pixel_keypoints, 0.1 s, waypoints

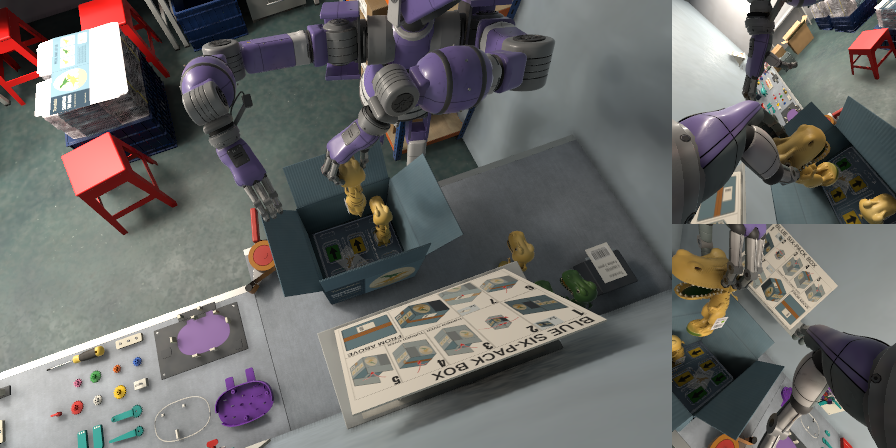R -173 -78 876, 8 49 87, 56 70 -45, 96, tips 15 -36 106, 21 130 107, 4 130 109, -13 131 104. L 28 -125 851, 13 49 87, 95 -32 4, 45, tips 15 -15 124, 21 -73 125, 5 -78 125, -13 -71 122. Base. Camera 2097, -8 -34 -94

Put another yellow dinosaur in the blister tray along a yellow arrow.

R411399500415426498436472502t500500500i500501500m500500500r500500499 L506367519522415516502426517t501480497i499510498m499507499r500501499 B500500500
